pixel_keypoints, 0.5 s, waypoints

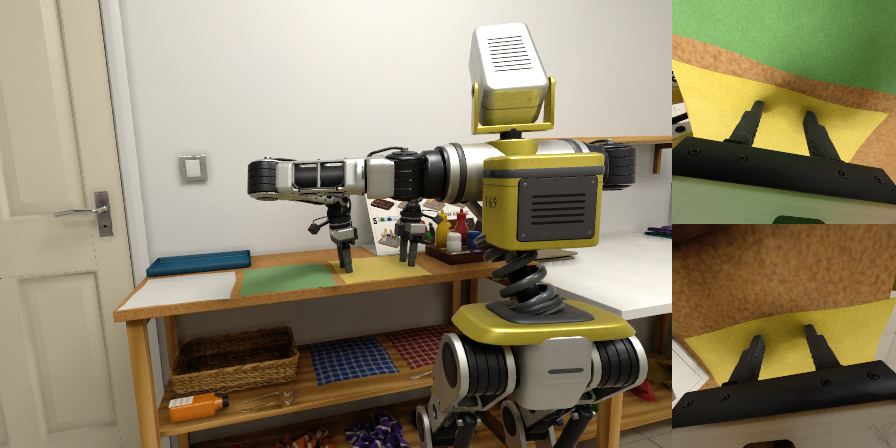R 220 112 1142, -6 99 13, 24 14 -96, 52. L 30 126 1099, 14 98 17, -23 -13 96, 52. Base. Camera 301, -4 -99 -15

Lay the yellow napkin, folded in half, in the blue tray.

R573496500565551497574558505 L503504500506559496512567504 B500500500
